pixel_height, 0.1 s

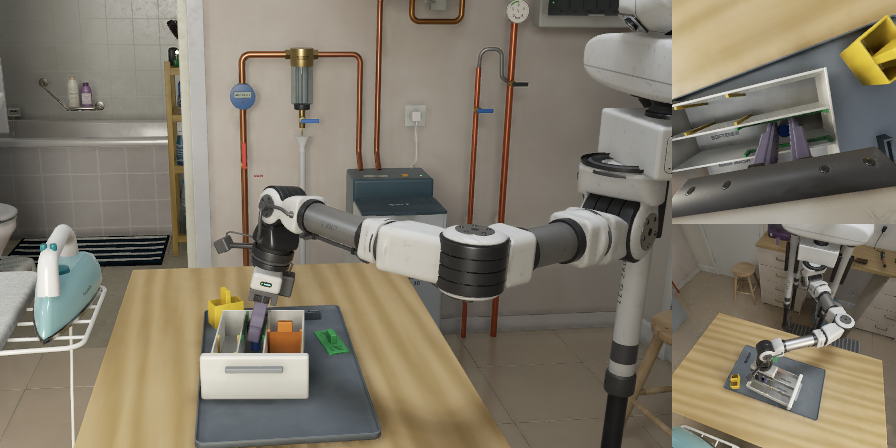R -132 563 1278, -22 97 -2, -2 2 100, 16. Camera 604, 0 28 96, 100 -1 0

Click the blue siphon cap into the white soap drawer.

R252339025500500500493
